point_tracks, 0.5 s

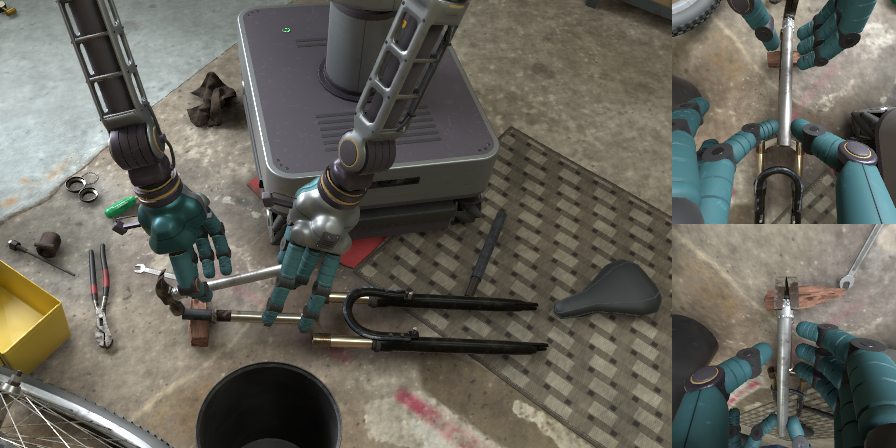R -267 113 1499, 23 72 65, -1 -67 74, 36, tips 0 -33 232, 37 31 234, 0 31 235, -37 31 234. L -98 85 1468, -43 60 67, -7 -77 64, 15, tips 0 24 231, 37 -125 232, 0 -20 234, -37 -125 232. Camera 1402, 7 -64 -76
0: (183.2, 236.4, 1.421)
1: (202.8, 288.1, 1.478)
2: (206.0, 268.3, 1.520)
3: (0.000, -0.033, 0.232)
4: (0.037, 0.031, 0.234)
5: (0.000, 0.031, 0.235)
6: (-0.037, 0.031, 0.234)
10: (310.6, 229.7, 1.387)
11: (285.8, 258.2, 1.479)
12: (286.2, 272.4, 1.457)
13: (0.000, 0.024, 0.231)
14: (0.037, -0.125, 0.232)
15: (0.000, -0.020, 0.234)
16: (-0.037, -0.125, 0.232)

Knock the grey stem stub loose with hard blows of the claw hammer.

0: (180.6, 240.7, 1.434)
1: (204.2, 291.4, 1.488)
2: (208.0, 272.0, 1.530)
5: (0.000, 0.031, 0.234)
10: (310.9, 229.5, 1.387)
11: (286.1, 260.8, 1.474)
12: (286.4, 269.2, 1.461)
13: (0.000, 0.007, 0.224)
15: (0.000, 0.008, 0.222)
16: (-0.037, -0.124, 0.232)
